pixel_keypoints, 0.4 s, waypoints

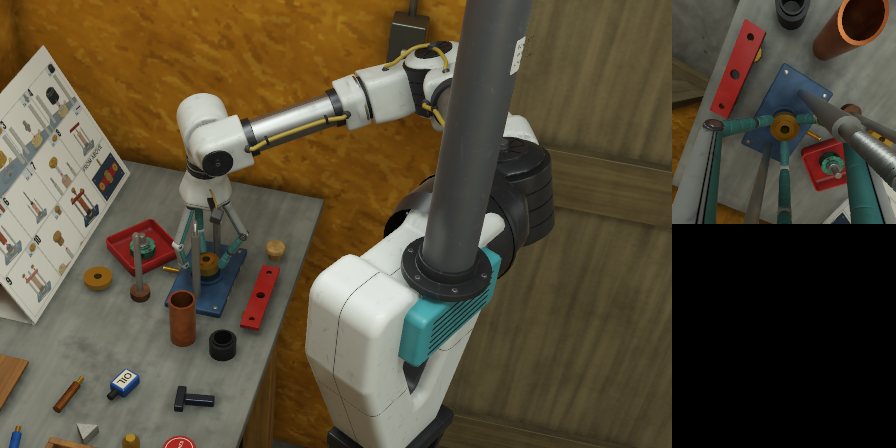R -224 63 1738, -7 75 66, -98 -19 11, 38, tips 0 -24 199, 22 14 199, -22 14 199. Base. Camera 2078, 8 -75 -66

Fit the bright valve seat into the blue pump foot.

R371480503384560503360554502t500515495i478487492m521489493 B500500500
